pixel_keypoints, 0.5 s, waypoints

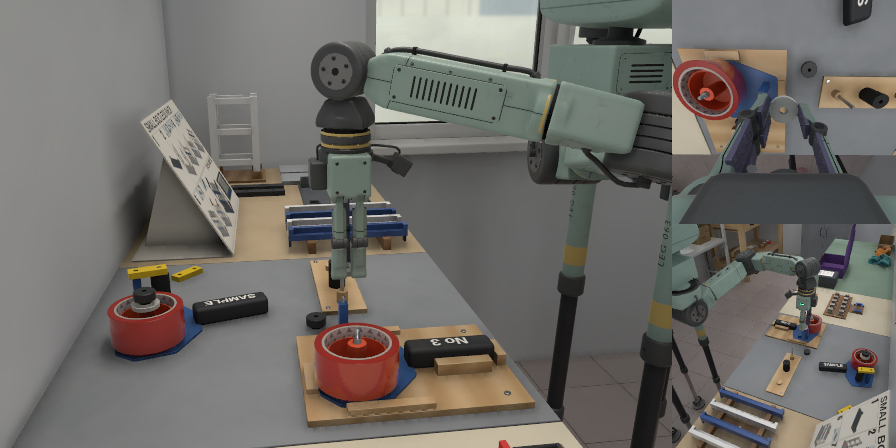R 13 46 800, 1 95 30, -14 -30 94, 36. Base. Camera 406, -1 -95 -30

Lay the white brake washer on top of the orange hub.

R519452352522613360515589357 B500500500
